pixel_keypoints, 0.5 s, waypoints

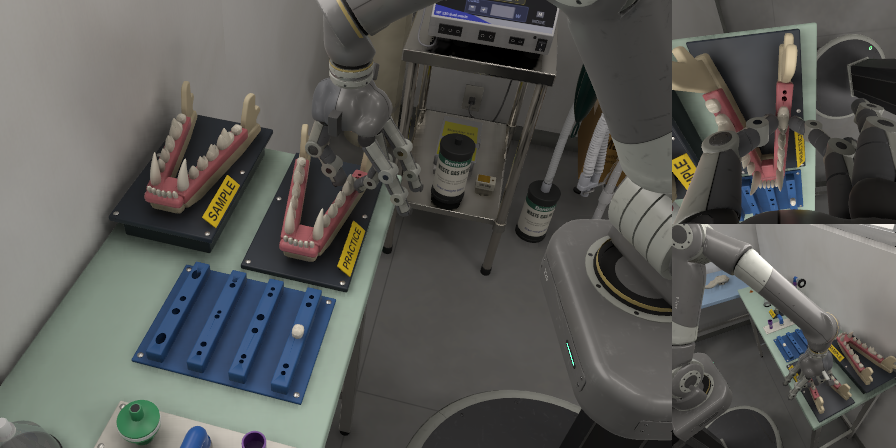R 23 -73 1039, 1 73 69, 91 27 -30, 13, tips 0 -20 176, 30 97 176, 0 16 178, -30 99 175. Base. Camera 746, 5 -72 -70

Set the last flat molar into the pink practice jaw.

R519304463501398470527410469t500496500i500526483m500506500r500521486 B500500500
